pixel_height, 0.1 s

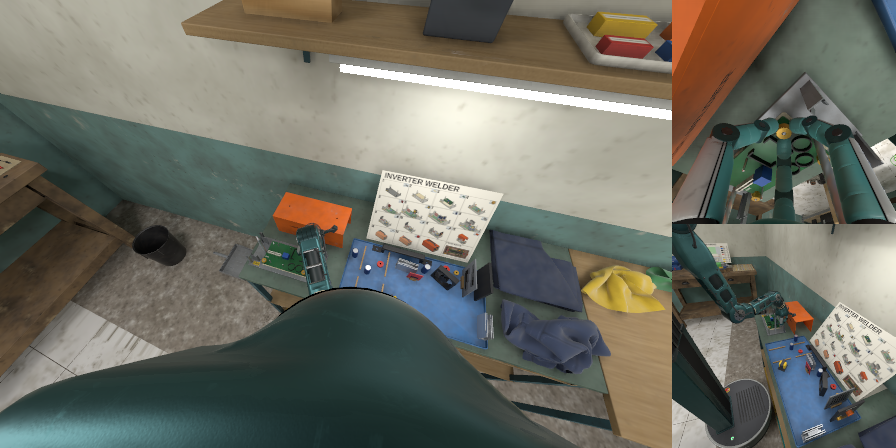R -98 819 384, -9 99 -6, -6 -7 -100, 17, tips 0 -17 151, 14 8 152, -15 9 152. Base. Camera 859, 0 84 54, 100 0 0

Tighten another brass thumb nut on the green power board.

R311252039502496500483t500508497i489494495m511494495
